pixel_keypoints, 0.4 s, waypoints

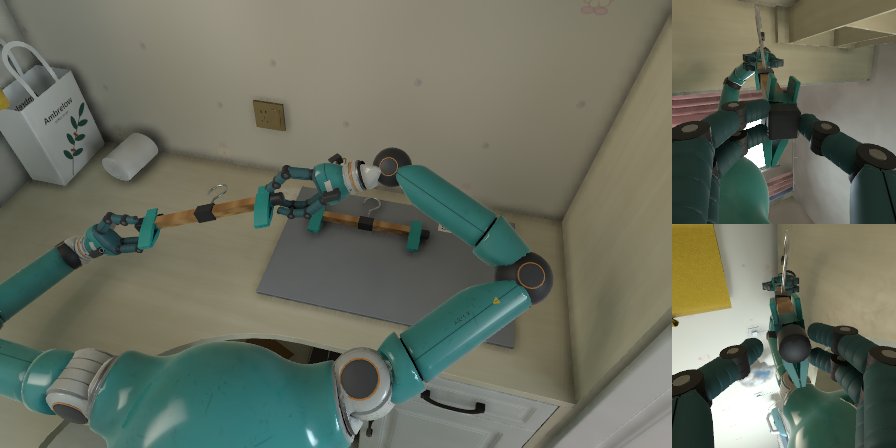R -114 -55 940, -93 21 31, 37 65 66, 36, tips 0 -26 145, 12 27 146, -12 27 146. L -434 6 1038, 87 -29 -39, -48 -62 -62, 21, tips 0 19 145, 12 -19 146, -12 -19 146. Base. Camera 987, -1 -67 -74

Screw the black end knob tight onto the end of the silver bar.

R499444497438464494448457504t500500500i500499500m500498500 L267526501299497504307508495t500474487i500520493m500517494 B500500500
